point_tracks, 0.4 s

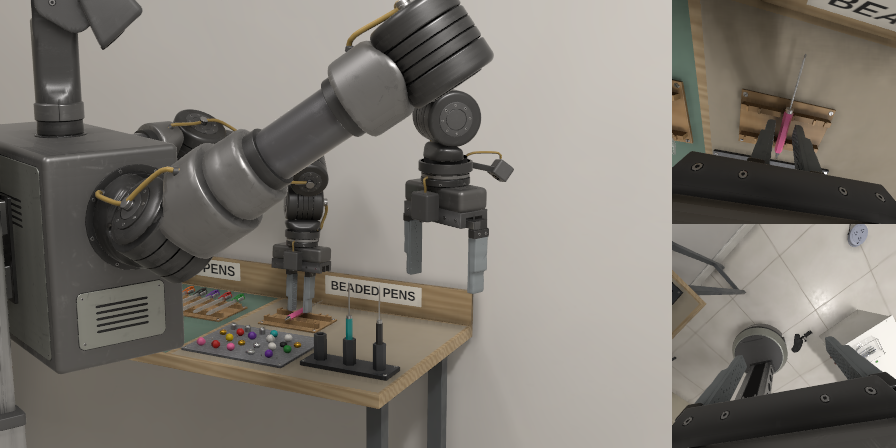R 142 66 1391, 1 98 21, 59 17 -79, 110. L -72 163 2102, -4 99 12, 88 9 -46, 24. Camera 640, -1 -98 -21
0: (444.2, 183.2, 1.365)
1: (411.0, 263.0, 1.442)
2: (477.1, 283.3, 1.339)
10: (300.9, 245.0, 2.088)
11: (308.5, 305.9, 2.092)
12: (289.2, 303.1, 2.113)

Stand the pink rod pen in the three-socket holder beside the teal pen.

0: (444.3, 183.3, 1.365)
1: (411.1, 263.1, 1.442)
2: (477.2, 283.3, 1.339)
10: (301.0, 249.2, 2.088)
11: (308.6, 310.0, 2.093)
12: (289.3, 307.1, 2.113)
